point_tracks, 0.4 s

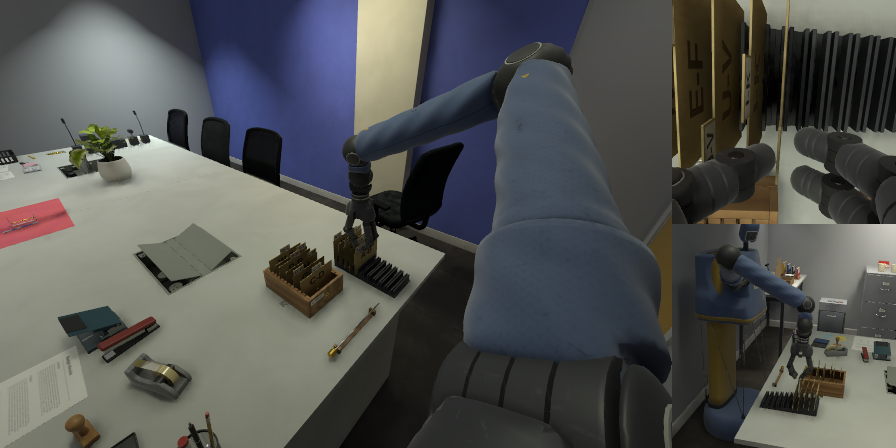R 88 74 1006, 3 87 49, 76 29 -58, 12, tips 0 -18 176, 15 16 178, -15 16 178. Base. Head -44 31. Camera 1490, 0 -86 -52
0: (359.1, 214.1, 0.947)
1: (355.3, 241.6, 1.015)
2: (362.3, 244.4, 0.997)
3: (0.000, -0.018, 0.176)
4: (0.015, 0.016, 0.178)
5: (-0.015, 0.016, 0.178)
base: (0.000, 0.000, 0.000)
head: (-0.773, 0.536)

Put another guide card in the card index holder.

0: (359.3, 216.8, 0.951)
1: (356.7, 244.4, 1.016)
2: (361.2, 246.3, 1.004)
3: (0.000, -0.010, 0.176)
4: (0.015, 0.009, 0.178)
5: (-0.015, 0.009, 0.178)
base: (0.000, 0.000, 0.001)
head: (-0.772, 0.536)
